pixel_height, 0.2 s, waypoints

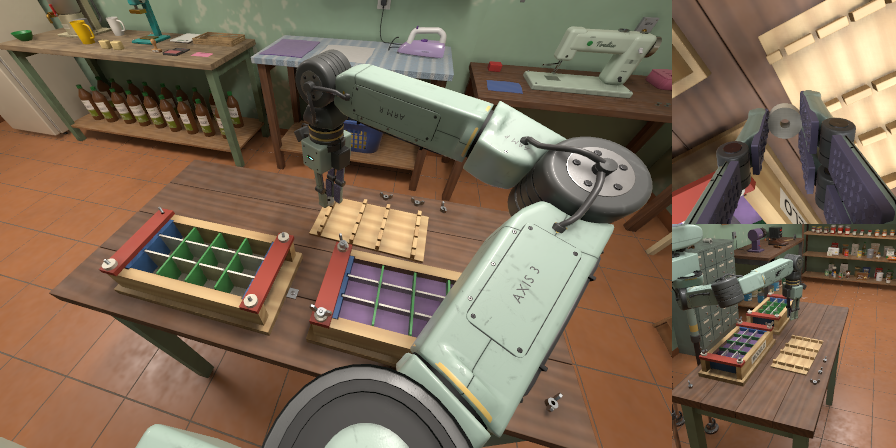R -16 399 452, 1 100 0, 70 -1 71, 21. Base. Camera 548, 0 74 68, 100 0 0

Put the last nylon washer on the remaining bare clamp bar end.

R303195149500500501492 B500500500
